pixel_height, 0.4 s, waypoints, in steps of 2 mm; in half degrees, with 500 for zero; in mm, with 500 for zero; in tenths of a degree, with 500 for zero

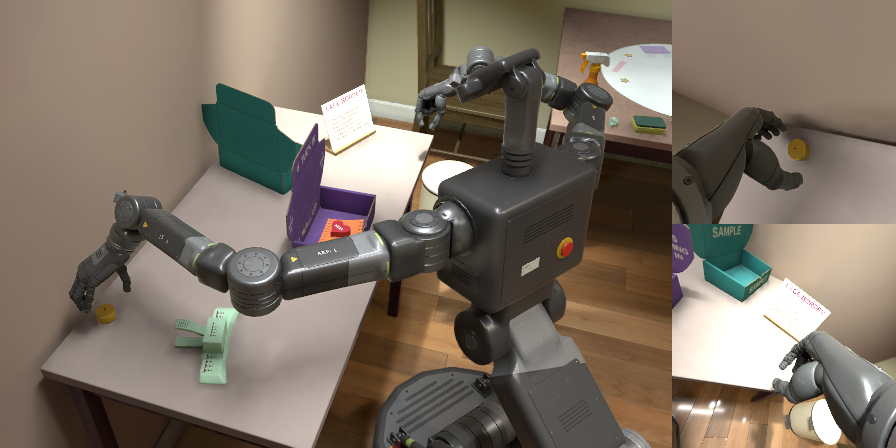R 270 917 1545, -10 99 -14, -83 0 56, 6, tips 15 31 124, 16 62 125, 6 43 74, -10 40 66, -22 39 60. L -472 993 953, 1 100 0, 89 -1 45, 71, tips 15 -3 124, 21 -90 125, 4 -90 125, -12 -90 121, -27 -92 108. Base. Camera 1861, 1 64 77, 100 -2 0

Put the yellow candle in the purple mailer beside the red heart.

R426123472500500500501t500500500i500500500m500500500r500500500l500500500 L099297431499500501499t500500500m500500500r500500501l500500500 B500500500
